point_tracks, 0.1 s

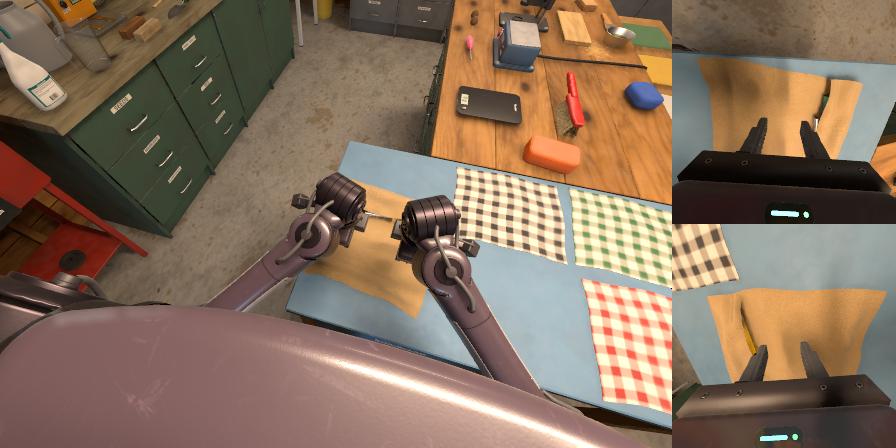R 164 46 621, 10 25 96, -32 92 -21, 46. L 28 10 644, 10 25 96, 32 -92 21, 47. Base. Camera 1518, 0 -52 -86
0: (417.1, 231.3, 0.505)
1: (410.9, 229.6, 0.628)
2: (403.1, 257.0, 0.614)
10: (343.5, 213.0, 0.529)
11: (351.3, 214.4, 0.651)
12: (342.5, 240.7, 0.637)
base: (0.000, 0.000, 0.000)

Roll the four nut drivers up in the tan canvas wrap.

0: (413.9, 245.1, 0.500)
1: (407.0, 246.6, 0.623)
2: (398.7, 273.9, 0.602)
10: (336.2, 222.2, 0.527)
11: (344.1, 227.6, 0.650)
12: (334.1, 253.4, 0.629)
